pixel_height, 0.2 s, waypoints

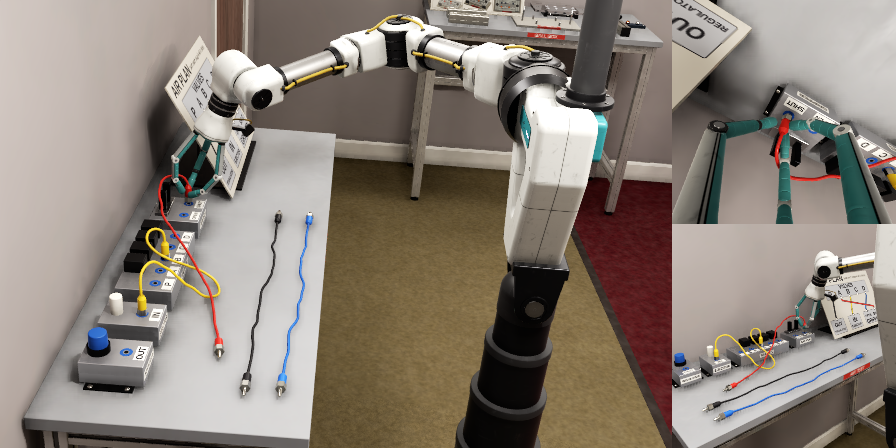R -269 815 1626, -35 94 1, -4 -1 -100, 16, tips 0 -19 199, 9 10 198, -10 7 198. Base. Camera 894, 3 47 88, 100 -7 0

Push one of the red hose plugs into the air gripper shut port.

R187189077500499471496t500500500i499491499m501499500 B500500500
